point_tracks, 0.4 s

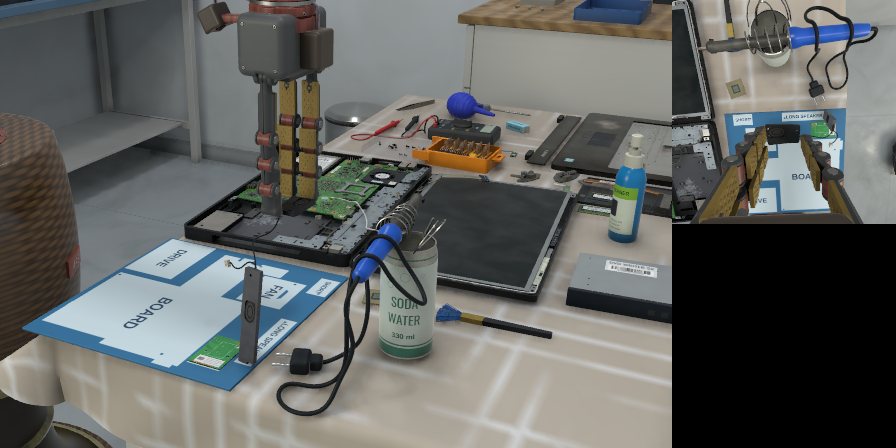R -52 -38 855, -1 92 38, -44 34 -83, 42. Base. Camera 457, 1 -92 -39
0: (282.7, 70.1, 0.809)
1: (298.3, 177.4, 0.881)
2: (268.8, 195.6, 0.829)
base: (0.000, 0.000, 0.000)

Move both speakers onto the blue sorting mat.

0: (296.0, 111.3, 0.854)
1: (309.4, 210.5, 0.925)
2: (283.8, 228.8, 0.876)
